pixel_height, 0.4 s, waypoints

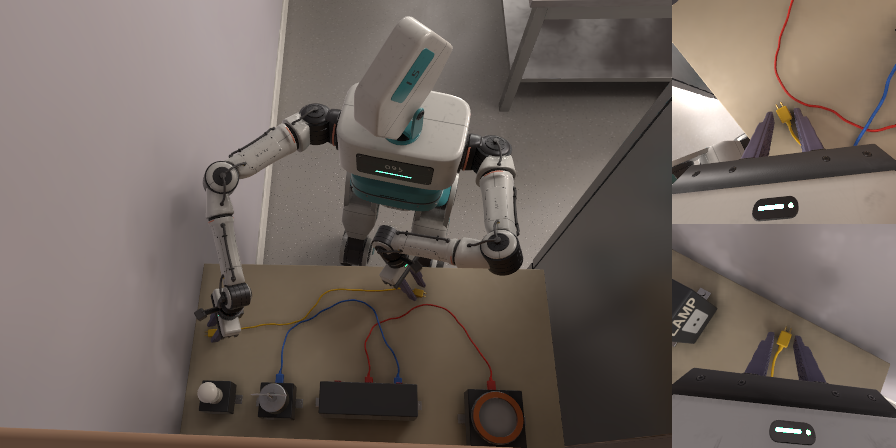R -444 1570 366, -45 88 -14, -31 0 95, 37. L 145 1570 480, 36 90 -26, -58 0 -81, 38. Base. Camera 1594, -5 91 40, 100 6 0

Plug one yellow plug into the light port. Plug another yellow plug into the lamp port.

R214331019500500500463 L415289019500500500462 B500500500
